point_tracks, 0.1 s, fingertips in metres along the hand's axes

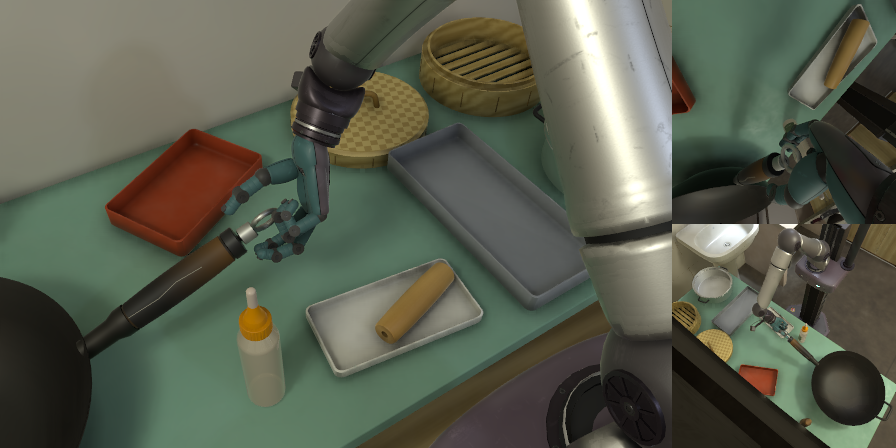R -107 5 781, -80 59 -8, 49 73 48, 56, tips 15 11 124, 23 82 126, 7 82 125, -10 40 66, -22 39 59. Base. Camera 1620, 1 -67 -74
0: (326.9, 170.7, 0.791)
1: (231.3, 204.2, 0.763)
2: (265.4, 249.0, 0.800)
3 thumb: (0.015, 0.011, 0.124)
4 index: (0.023, 0.082, 0.126)
5 middle: (0.007, 0.082, 0.125)
6 ring: (-0.010, 0.040, 0.066)
7 little: (-0.022, 0.039, 0.059)
base: (0.000, 0.000, 0.000)

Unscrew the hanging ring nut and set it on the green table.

0: (327.2, 171.3, 0.791)
1: (232.5, 205.3, 0.770)
2: (265.0, 249.0, 0.793)
3 thumb: (0.015, 0.016, 0.124)
4 index: (0.024, 0.077, 0.126)
5 middle: (0.007, 0.077, 0.125)
7 little: (-0.021, 0.039, 0.059)
